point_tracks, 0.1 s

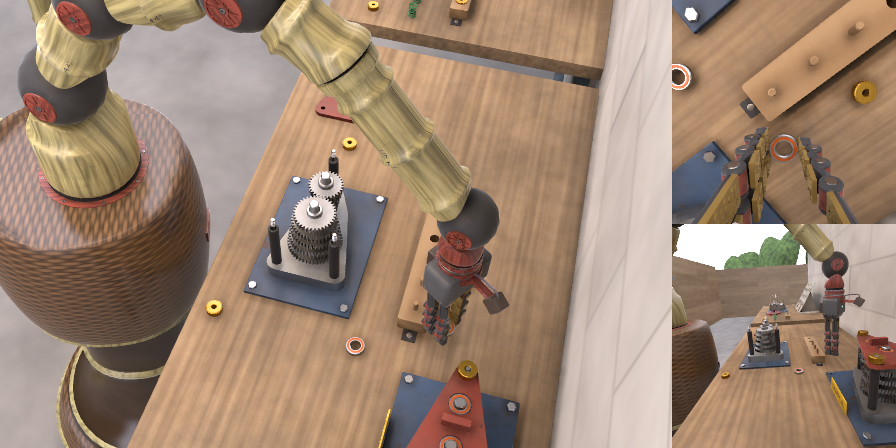R 177 157 1275, 1 59 81, 77 -51 37, 30. Camera 2018, 0 -59 -80
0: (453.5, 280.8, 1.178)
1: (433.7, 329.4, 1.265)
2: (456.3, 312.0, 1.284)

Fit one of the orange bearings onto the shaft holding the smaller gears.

0: (447.8, 253.9, 1.148)
1: (428.6, 302.8, 1.238)
2: (450.3, 290.8, 1.251)
